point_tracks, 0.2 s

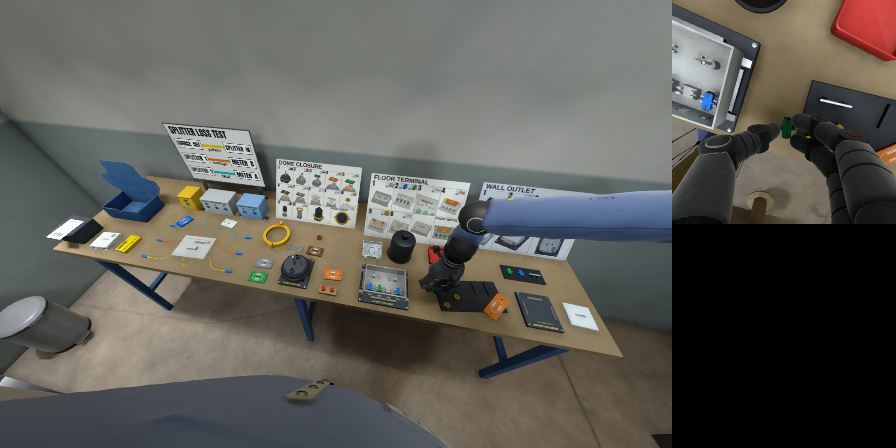R 364 235 829, 2 67 74, 99 -11 7, 14, tips 0 -17 176, 15 20 178, -15 19 178. Base. Camera 856, -1 -68 -74
0: (444.3, 269.8, 0.740)
1: (429.0, 287.2, 0.828)
2: (437.7, 286.0, 0.830)
3: (0.000, -0.017, 0.176)
4: (0.015, 0.020, 0.178)
5: (-0.015, 0.019, 0.178)
base: (0.000, 0.000, 0.000)

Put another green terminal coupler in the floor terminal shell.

0: (429.9, 267.4, 0.741)
1: (416.4, 284.6, 0.829)
2: (421.9, 284.5, 0.830)
3: (0.000, -0.015, 0.176)
4: (0.015, 0.017, 0.178)
5: (-0.015, 0.017, 0.178)
base: (0.000, 0.000, -0.001)
